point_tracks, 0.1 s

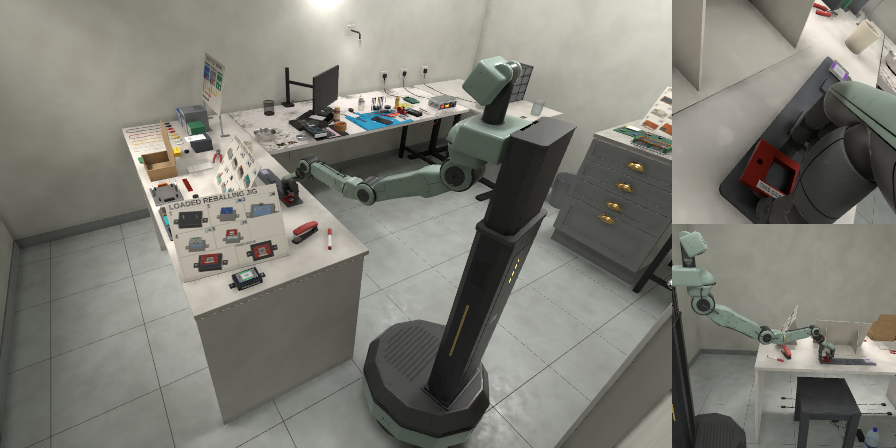R -229 -136 1887, -4 81 58, -68 -45 58, 30, tips 20 19 148, 20 85 150, 8 52 89, -13 48 79. Base. Camera 1019, 4 -81 -58
0: (288.9, 175.1, 1.817)
1: (292.7, 198.2, 1.872)
2: (286.6, 194.1, 1.901)
3: (0.020, 0.019, 0.148)
4: (0.020, 0.085, 0.150)
5: (0.008, 0.052, 0.089)
6: (-0.013, 0.048, 0.079)
base: (0.000, 0.000, 0.000)

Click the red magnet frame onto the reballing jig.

0: (289.1, 174.9, 1.816)
1: (291.8, 197.3, 1.877)
2: (287.8, 194.6, 1.896)
3: (0.020, 0.031, 0.147)
4: (0.021, 0.073, 0.148)
5: (0.008, 0.052, 0.085)
6: (-0.013, 0.048, 0.076)
